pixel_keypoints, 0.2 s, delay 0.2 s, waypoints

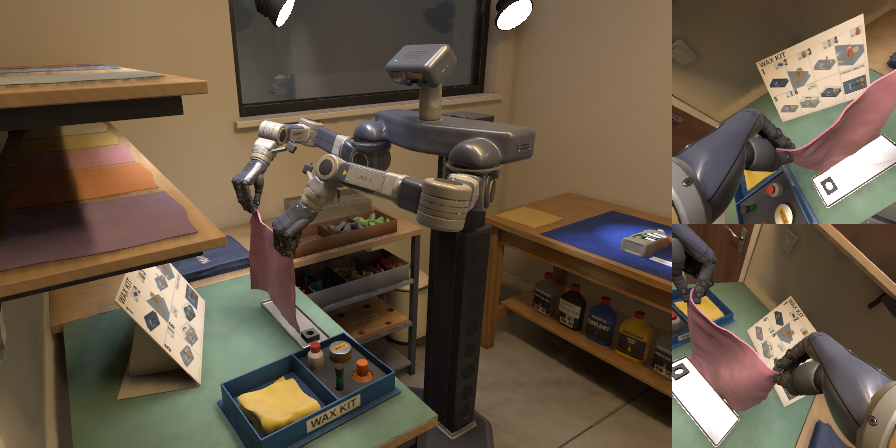R -240 -44 1358, 3 97 23, -63 20 -75, 0, tips 17 42 125, 24 52 126, 7 48 126, -10 43 56, -22 42 51. L -119 65 1185, -3 83 56, 91 -21 36, 0, tips 13 -38 126, 23 -50 125, 6 -50 125, -10 -43 55, -22 -42 50. Base. Camera 1576, -3 -94 -35

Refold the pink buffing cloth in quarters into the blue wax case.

R415429502423489501416491503t500516494i498491497m499492495r500500500l500500500 L455476499460539490452541489t504479493i498509496m500507496r500500500l501502502 B500500500
